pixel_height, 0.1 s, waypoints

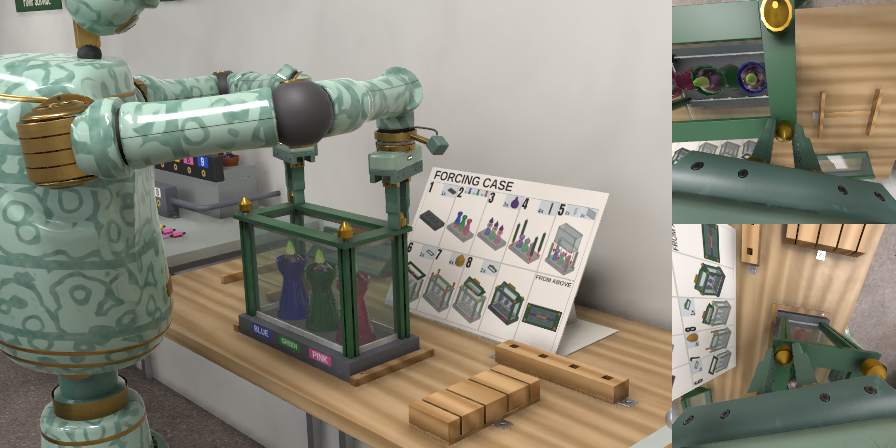R 87 354 1414, 0 100 0, -48 0 -88, 23. L -95 354 1640, 0 100 0, -39 0 92, 23. Base. Camera 600, -1 24 97, 100 5 0

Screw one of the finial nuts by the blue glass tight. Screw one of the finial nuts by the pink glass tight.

R398219246500541500496 L295195246500540500496 B500500499
